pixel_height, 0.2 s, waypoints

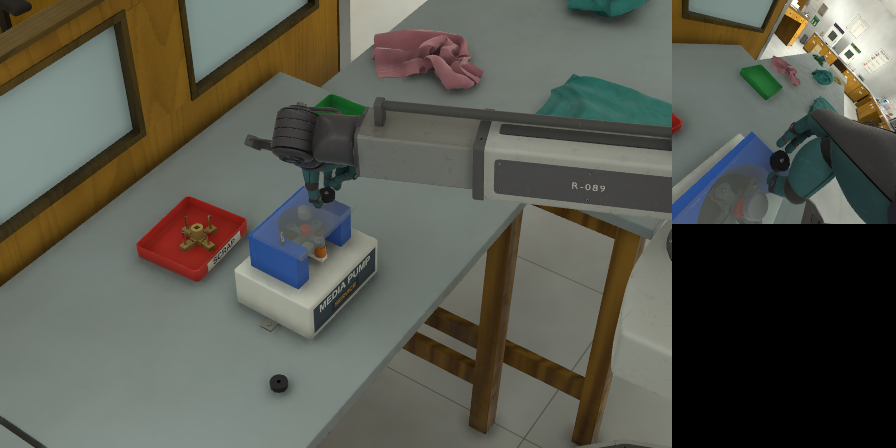R -39 1161 1356, 1 100 -1, 45 0 90, 37, tips 15 21 122, 24 73 123, 6 74 123, -8 30 76, -17 31 67. Base. Camera 1337, -1 67 74, 100 2 0

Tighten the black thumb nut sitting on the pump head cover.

R325190176500442500500t500500500i500500500m500500500r500501501l500501503 B500500500
